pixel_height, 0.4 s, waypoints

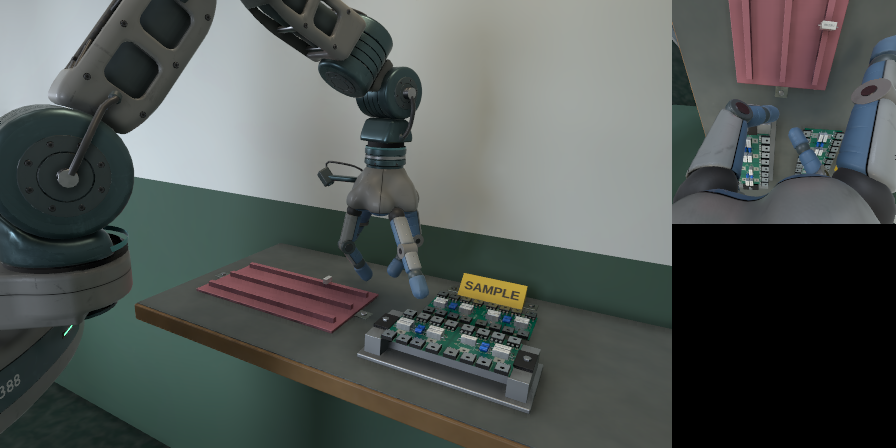R 75 257 676, 1 100 0, 94 -1 33, 26, tips 0 -22 158, 124 0 138, 0 23 157, -124 0 138. Base. Camera 341, 1 27 96, 100 -3 0

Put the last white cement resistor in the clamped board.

R339252080500437501499t500500500i500500501m500499500 B500500500
